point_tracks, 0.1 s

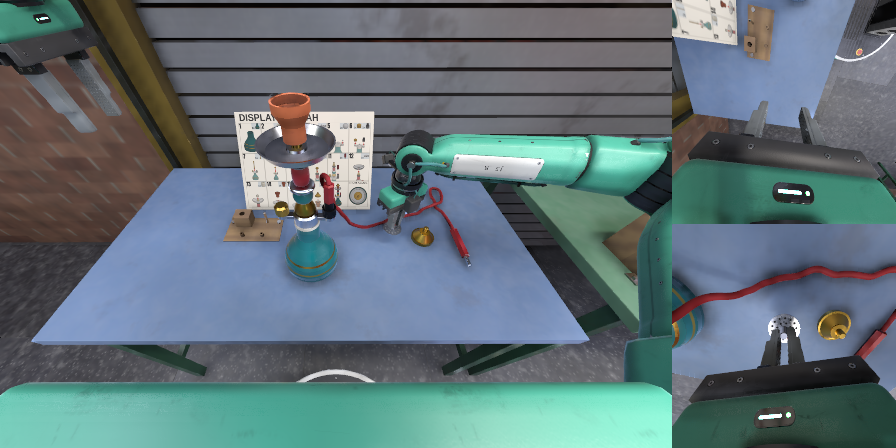R 159 -5 610, -1 67 74, 87 -37 34, 11. L -359 -164 336, 1 67 75, -1 75 -67, 46. Base. Head 0 48. Camera 541, 0 -67 -75
0: (403.7, 186.4, 0.520)
1: (388.9, 223.2, 0.604)
2: (397.6, 219.1, 0.615)
10: (7.5, 1.3, 0.246)
11: (78.7, 123.7, 0.314)
12: (110.6, 105.0, 0.358)
base: (0.000, 0.000, 0.000)
head: (0.000, 0.838)

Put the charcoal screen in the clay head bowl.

0: (404.2, 168.3, 0.479)
1: (389.9, 209.8, 0.565)
2: (396.0, 207.1, 0.571)
10: (7.1, 1.5, 0.246)
11: (78.4, 123.8, 0.314)
12: (110.3, 105.1, 0.358)
